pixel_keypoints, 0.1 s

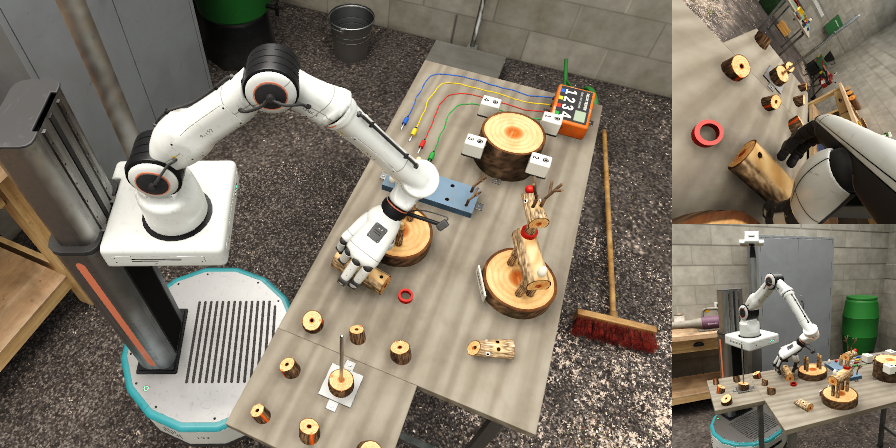R 60 113 1350, -25 44 86, -57 65 -50, 66, tips 21 23 177, 33 111 178, 9 110 178, -14 57 94, -31 55 84. Base. Camera 2026, 0 -60 -80

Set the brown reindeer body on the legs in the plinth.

R537540507532549507512586505t500499500i500500500m500500500r500500500l501500500 B500500500
